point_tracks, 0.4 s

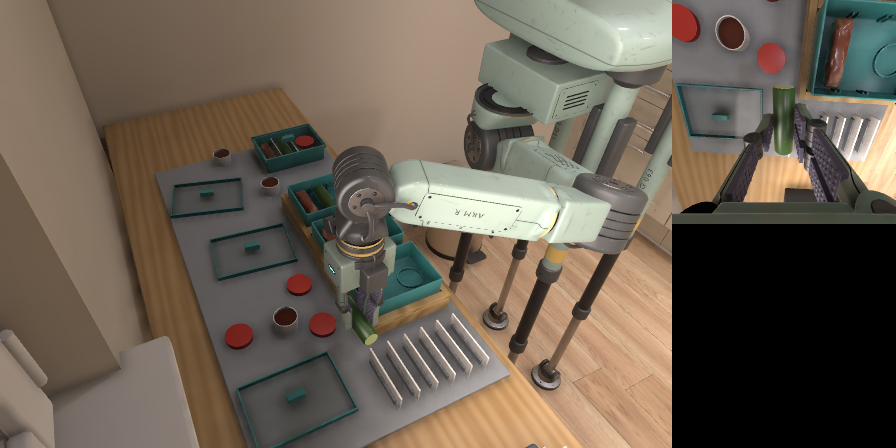R 32 135 740, 0 74 67, 87 -33 36, 25. Base. Camera 715, 0 -74 -67
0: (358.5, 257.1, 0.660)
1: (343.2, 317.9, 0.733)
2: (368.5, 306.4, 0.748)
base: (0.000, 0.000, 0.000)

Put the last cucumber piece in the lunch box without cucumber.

0: (383.7, 217.8, 0.716)
1: (368.1, 277.3, 0.790)
2: (390.4, 268.5, 0.804)
